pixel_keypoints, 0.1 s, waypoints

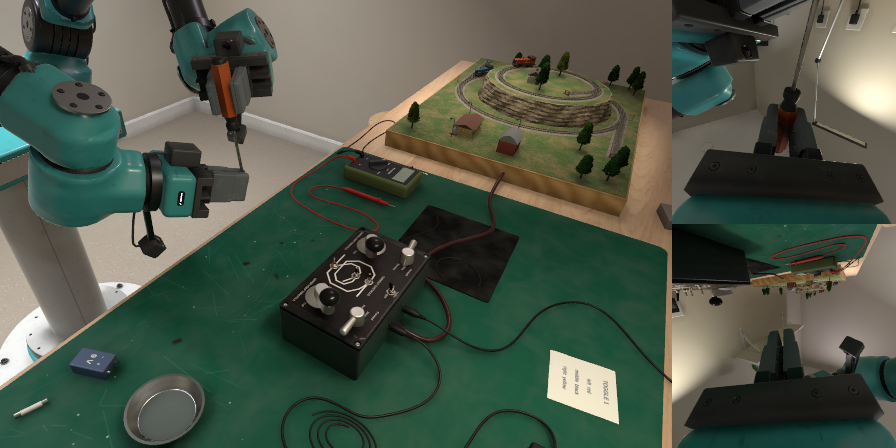R -135 -53 603, 81 -3 59, -54 -45 71, 4. L -131 -153 536, 4 63 -78, 100 -7 0, 17. Camera 465, 4 -80 -60

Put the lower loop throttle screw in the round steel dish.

R305437501402445503397437498 L404250496399299493381301493
